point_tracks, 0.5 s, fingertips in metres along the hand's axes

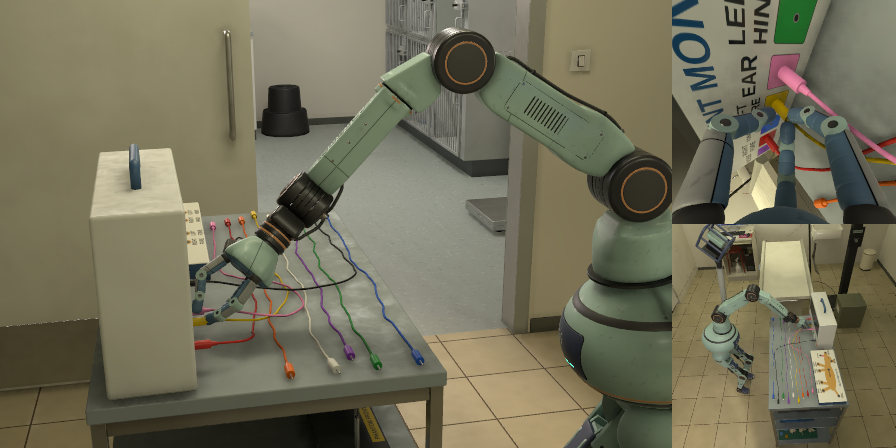R -210 148 1426, -63 76 -20, 76 65 9, 11, tips 0 -19 147, 13 6 147, -2 6 142. Base. Camera 621, -1 -95 -30
0: (254.5, 257.5, 1.449)
1: (200.4, 307.0, 1.424)
2: (215.0, 319.1, 1.427)
3 thumb: (0.000, -0.019, 0.147)
4 index: (0.013, 0.006, 0.147)
5 middle: (-0.002, 0.006, 0.142)
base: (0.000, 0.000, 0.000)

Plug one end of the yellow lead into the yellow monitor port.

0: (257.3, 259.1, 1.451)
1: (203.8, 308.9, 1.426)
2: (216.6, 319.7, 1.428)
4 index: (-0.003, -0.001, 0.138)
5 middle: (0.013, -0.001, 0.131)
